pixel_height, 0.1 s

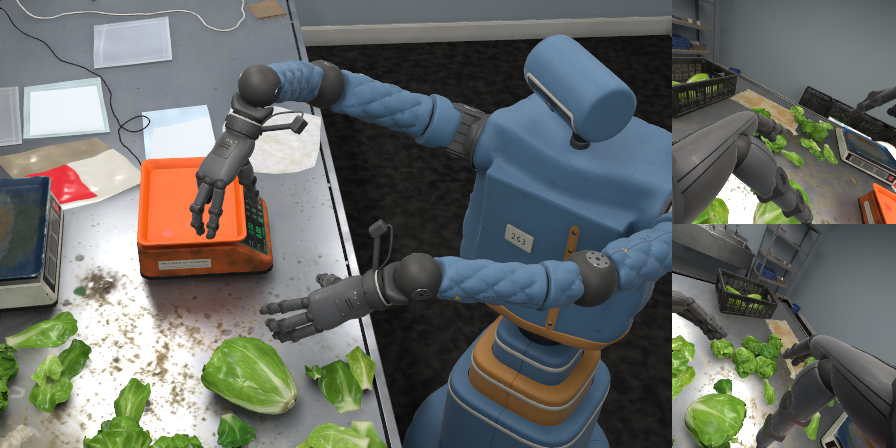R -137 984 1204, 4 99 -10, -62 -5 -78, 96, tips 17 -13 122, 29 106 123, 6 107 125, -13 40 67. L -19 1059 1084, -56 56 61, 70 -7 71, 96, tips 17 13 122, 29 -106 123, 6 -107 125, -18 -107 121. Camera 1382, 3 64 77, 100 -4 0

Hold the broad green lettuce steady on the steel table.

R229215393t500500500r500500500 L295299318
